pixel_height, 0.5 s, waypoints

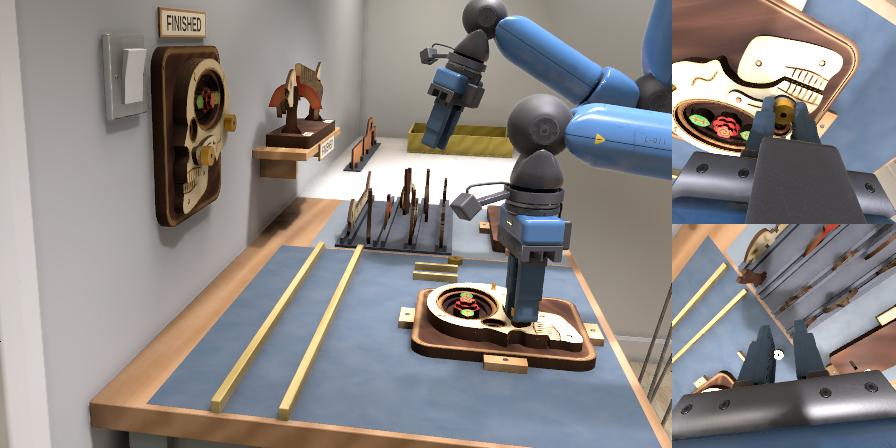R 182 175 1268, -31 95 4, 60 16 79, 24. L 240 318 832, 0 100 0, 7 0 -100, 23. Camera 371, 1 25 97, 100 -3 0

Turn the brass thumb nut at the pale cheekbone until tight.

R434139196 L521306052500500500515
